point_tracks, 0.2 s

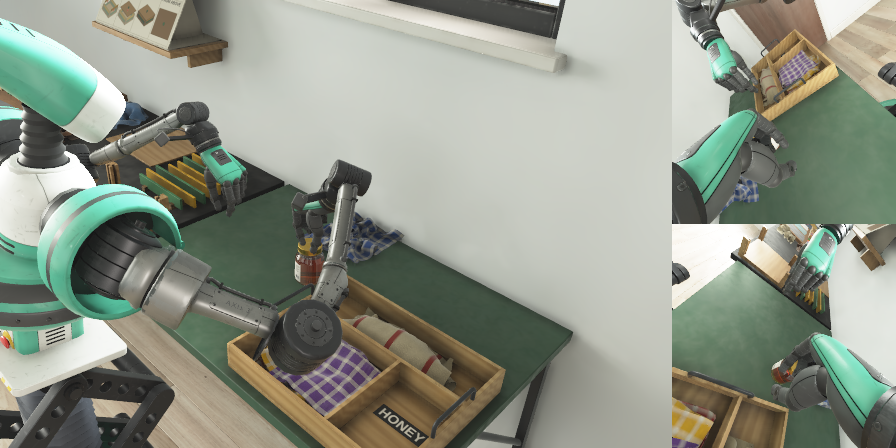R -59 41 1282, -4 85 52, -63 -43 65, 11, tips 15 29 124, 15 65 126, 6 44 75, -10 40 66, -21 39 60. L -255 -35 1388, -5 85 52, -76 -36 53, 11, tips 15 -29 124, 15 -65 125, 7 -44 74, -10 -41 66, -22 -39 59. Base. Camera 888, 5 -85 -52
0: (307.7, 192.5, 1.219)
1: (311.4, 246.0, 1.272)
2: (302.6, 239.4, 1.292)
3: (0.015, 0.029, 0.124)
4: (0.015, 0.065, 0.126)
5: (0.006, 0.044, 0.075)
6: (-0.010, 0.040, 0.066)
7: (-0.021, 0.039, 0.060)
10: (219.9, 159.4, 1.326)
11: (218.2, 205.2, 1.396)
12: (227.1, 209.8, 1.379)
13: (0.015, -0.029, 0.124)
14: (0.015, -0.065, 0.125)
15: (0.007, -0.044, 0.074)
16: (-0.010, -0.041, 0.066)
17: (-0.022, -0.039, 0.059)
base: (0.000, 0.000, 0.000)

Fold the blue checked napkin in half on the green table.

0: (308.1, 192.8, 1.219)
1: (311.7, 246.3, 1.272)
2: (303.0, 239.7, 1.292)
3: (0.015, 0.028, 0.124)
4: (0.015, 0.066, 0.126)
7: (-0.021, 0.039, 0.059)
10: (220.2, 159.6, 1.325)
11: (218.4, 205.3, 1.395)
12: (227.4, 210.0, 1.379)
13: (0.015, -0.028, 0.124)
14: (0.015, -0.065, 0.126)
15: (0.006, -0.043, 0.074)
17: (-0.021, -0.040, 0.059)
